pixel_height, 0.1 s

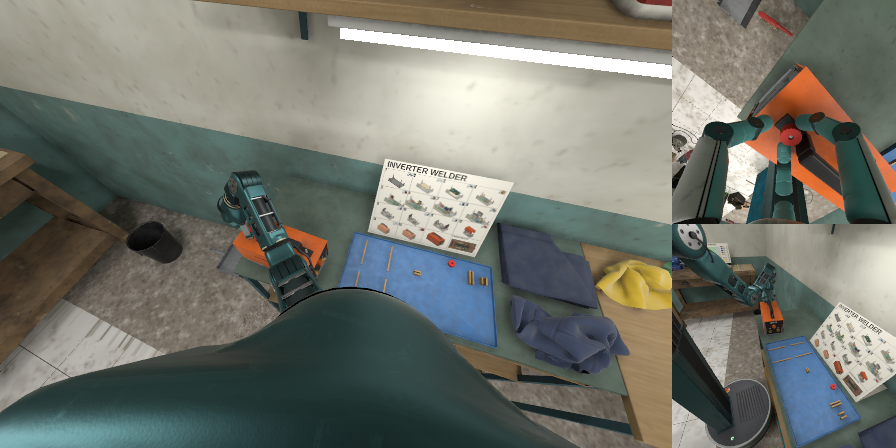R -297 656 400, 0 100 0, 99 -1 -12, 33, tips 0 -24 152, 22 12 153, -21 12 152. Base. Camera 804, 0 84 54, 100 0 0

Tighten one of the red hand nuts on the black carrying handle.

R248228148500469501493t500503500i495497498m504498499
